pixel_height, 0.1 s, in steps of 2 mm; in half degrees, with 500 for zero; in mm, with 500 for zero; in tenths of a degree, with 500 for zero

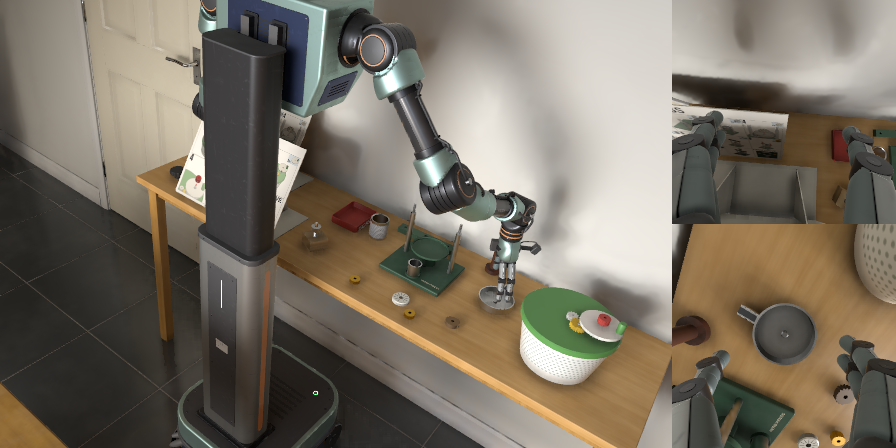R 553 1000 1289, 6 100 0, -9 1 -100, 121, tips 0 -70 146, 12 68 147, -12 68 147. L -27 700 1841, 28 87 41, 82 0 -57, 126, tips 0 75 145, 12 -74 147, -12 -74 147. Base. Camera 1862, 6 55 83, 100 -10 0

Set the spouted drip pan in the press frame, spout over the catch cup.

R497284422500503507501t500500500i500500500m500500500 L304082581500500500500 B500500500
